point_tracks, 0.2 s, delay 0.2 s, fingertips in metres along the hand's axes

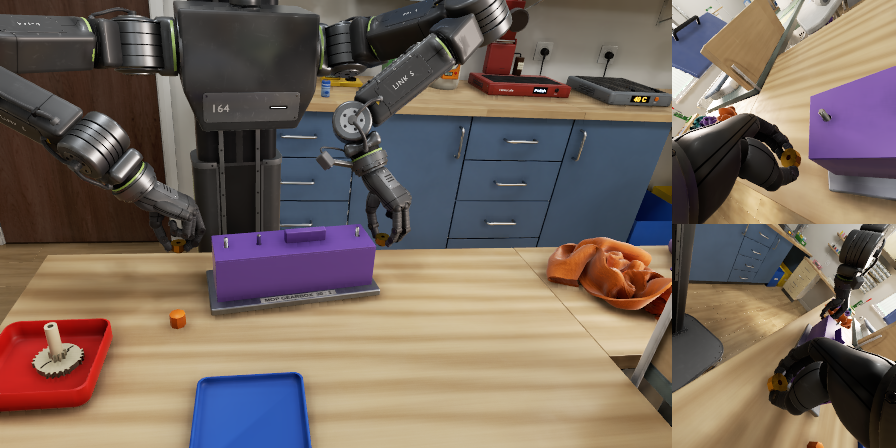R -254 32 800, -7 88 46, 93 -11 36, 16, tips 13 25 104, 20 55 105, 5 52 105, -8 34 52, -17 33 46. L 82 21 868, -7 88 46, -78 -34 52, 16, tips 13 -26 104, 20 -56 105, 5 -53 104, -8 -34 51, -18 -33 46. Base. Camera 481, 7 -88 -47
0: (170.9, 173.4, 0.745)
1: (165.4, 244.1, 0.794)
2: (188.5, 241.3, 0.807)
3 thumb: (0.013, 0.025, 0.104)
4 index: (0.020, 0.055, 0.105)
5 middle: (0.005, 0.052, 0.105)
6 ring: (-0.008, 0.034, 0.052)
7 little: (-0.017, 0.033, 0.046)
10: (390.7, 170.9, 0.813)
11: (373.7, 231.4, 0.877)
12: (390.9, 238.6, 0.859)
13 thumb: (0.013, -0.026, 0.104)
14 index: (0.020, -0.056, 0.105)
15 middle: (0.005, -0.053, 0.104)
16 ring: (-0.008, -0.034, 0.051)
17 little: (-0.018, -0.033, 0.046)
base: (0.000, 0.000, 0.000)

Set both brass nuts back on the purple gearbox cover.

0: (212.8, 141.9, 0.681)
1: (211.3, 222.0, 0.729)
2: (221.3, 216.8, 0.745)
3 thumb: (0.014, 0.044, 0.097)
4 index: (0.019, 0.045, 0.102)
5 middle: (0.005, 0.043, 0.101)
6 ring: (-0.008, 0.033, 0.048)
7 little: (-0.018, 0.034, 0.044)
10: (372.7, 137.7, 0.743)
11: (358.6, 208.9, 0.799)
12: (371.0, 209.9, 0.800)
13 thumb: (0.014, -0.047, 0.096)
14 index: (0.018, -0.044, 0.101)
15 middle: (0.005, -0.042, 0.100)
16 ring: (-0.008, -0.035, 0.048)
17 little: (-0.018, -0.035, 0.043)
